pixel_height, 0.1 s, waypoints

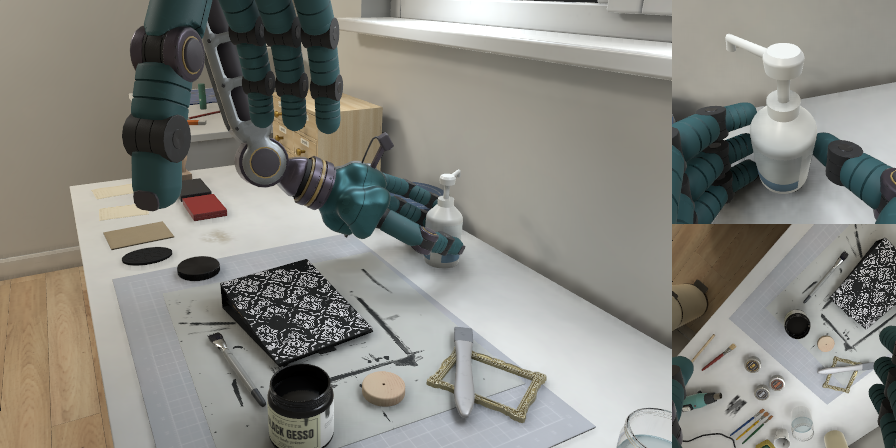R -80 113 469, 0 100 0, 32 0 95, 202, tips 0 -119 232, 37 116 235, 0 116 235, -37 116 235. L 189 410 926, 89 43 16, 18 -1 -98, 59, tips 0 44 231, 37 -41 234, 0 -43 234, -37 -43 234. Camera 465, 0 39 92, 100 0 0

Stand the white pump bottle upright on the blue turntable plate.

R240129353500500500500 L439233055500500501483t500479494i500511497m500515497r500514497
